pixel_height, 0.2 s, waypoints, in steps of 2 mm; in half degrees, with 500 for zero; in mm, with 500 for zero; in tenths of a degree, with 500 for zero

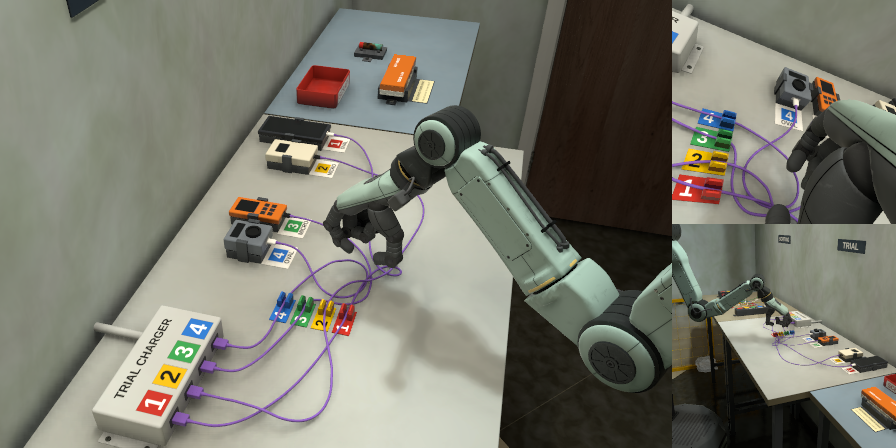R 49 696 791, 4 99 -14, -79 11 61, 23, tips 22 27 129, 22 86 130, 7 52 89, -14 48 80. Base. Camera 1620, 0 62 78, 100 -1 0

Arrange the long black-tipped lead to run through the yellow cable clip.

R381242479502498508501t500500500i500500500m500500499r500500500 B500500500
